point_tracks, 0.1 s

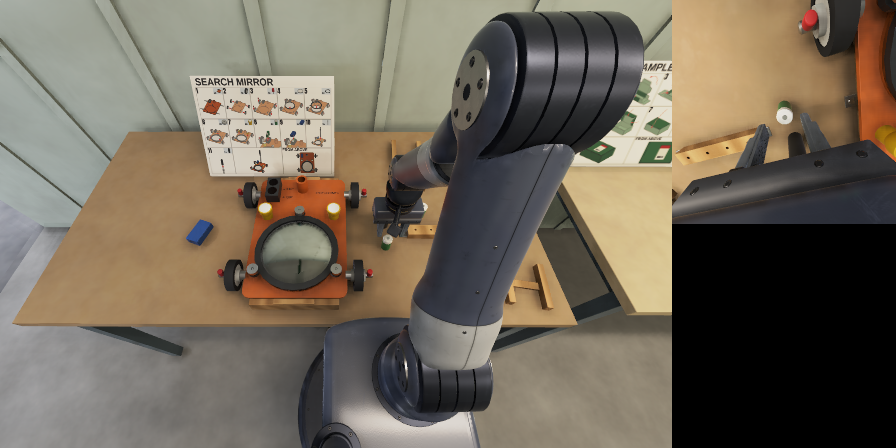R 144 20 742, 0 54 84, -100 0 0, 47. Base. Head 0 57. Camera 716, 0 -54 -84
0: (398.0, 203.4, 0.641)
1: (402.1, 230.6, 0.742)
2: (376.8, 230.7, 0.742)
base: (0.000, 0.000, 0.000)
head: (-0.001, 0.996)

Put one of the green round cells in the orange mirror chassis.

0: (397.1, 206.4, 0.649)
1: (401.3, 233.0, 0.750)
2: (376.3, 233.1, 0.750)
